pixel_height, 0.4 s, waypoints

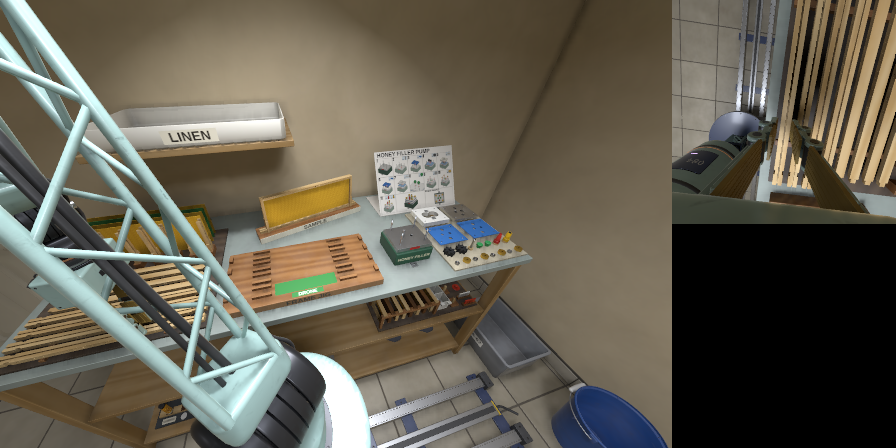R -521 563 313, 0 100 0, -26 0 97, 25. Base. Head -106 37. Camera 629, 0 60 80, 100 0 0

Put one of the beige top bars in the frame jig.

R138327052500499500500
